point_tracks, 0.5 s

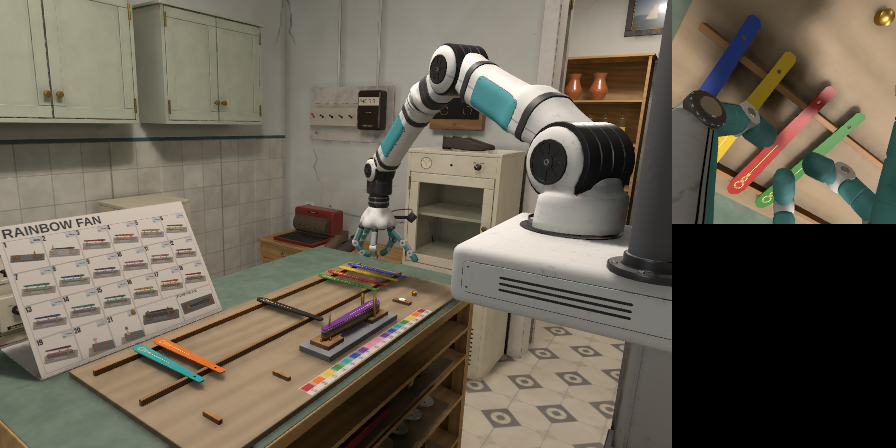R 118 95 1375, -2 98 21, -78 12 -62, 30, tips 0 -23 133, 113 -37 129, 13 19 133, -14 19 133, -113 -37 129. Base. Camera 480, 2 -98 -21
0: (377.2, 215.2, 1.350)
1: (381.9, 254.4, 1.390)
2: (369.4, 257.2, 1.359)
3: (0.000, -0.023, 0.133)
4: (0.113, -0.037, 0.129)
5: (0.013, 0.019, 0.133)
6: (-0.014, 0.019, 0.133)
7: (-0.113, -0.037, 0.129)
base: (0.000, 0.000, 0.000)

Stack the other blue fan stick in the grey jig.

0: (386.6, 228.5, 1.429)
1: (388.7, 264.6, 1.475)
2: (380.6, 268.4, 1.435)
4: (0.112, -0.036, 0.129)
5: (0.013, 0.018, 0.132)
6: (-0.013, 0.019, 0.132)
